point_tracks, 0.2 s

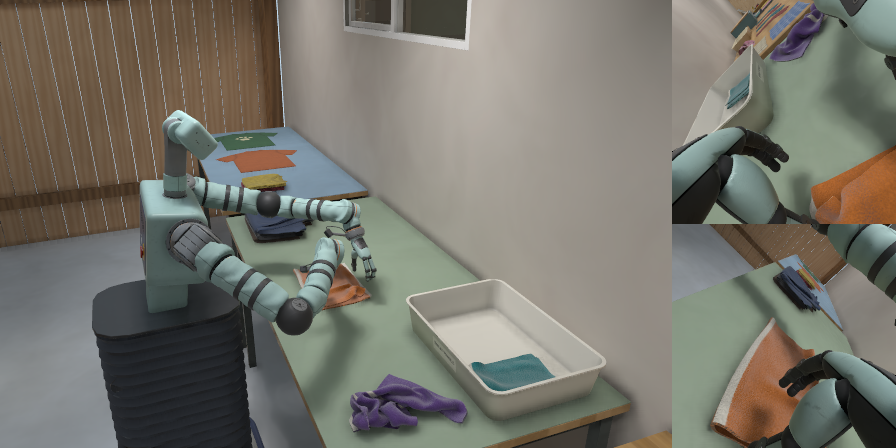R -39 195 1758, 2 89 45, -11 -44 89, 58, tips 13 4 105, 18 75 105, 3 75 105. L 83 159 1809, 0 91 42, -59 -34 73, 61, tips 12 -2 104, 18 -77 105, 3 -76 105. Base. Camera 939, -3 -92 -38
0: (321.5, 251.7, 1.704)
1: (323.7, 291.7, 1.723)
2: (321.4, 278.2, 1.793)
3: (0.013, 0.004, 0.105)
4: (0.018, 0.075, 0.105)
5: (0.003, 0.075, 0.105)
10: (361.4, 238.9, 1.759)
11: (352.8, 267.1, 1.839)
12: (368.5, 277.2, 1.779)
13: (0.012, -0.002, 0.104)
14: (0.018, -0.077, 0.105)
15: (0.003, -0.076, 0.105)
base: (0.000, 0.000, 0.000)

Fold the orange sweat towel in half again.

0: (320.9, 255.7, 1.707)
1: (323.2, 295.6, 1.726)
2: (320.9, 281.9, 1.796)
3: (0.013, 0.003, 0.105)
4: (0.017, 0.074, 0.105)
5: (0.003, 0.074, 0.105)
10: (359.1, 243.7, 1.757)
11: (350.5, 271.5, 1.837)
12: (366.2, 281.9, 1.778)
